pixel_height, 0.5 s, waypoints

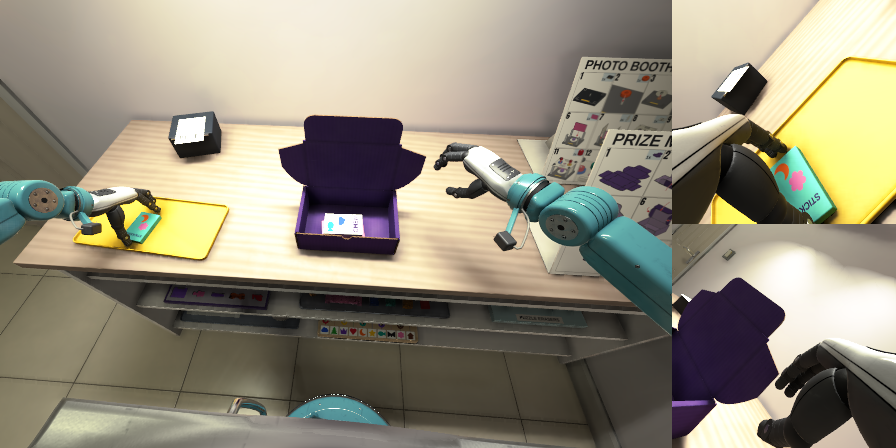R 224 404 405, -32 79 53, -41 -62 67, 40, tips 15 19 125, 21 74 126, 4 74 125. L -469 544 393, -1 100 -1, -23 -1 -97, 91, tips 16 7 124, 21 -97 127, 4 -102 125. Base. Head 5 54. Camera 564, 0 81 58, 100 0 0

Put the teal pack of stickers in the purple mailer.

R446177160t500500500i500500500m500500500 L142223015501500500504t500501500i500494498m500500500 B500500500 E500500
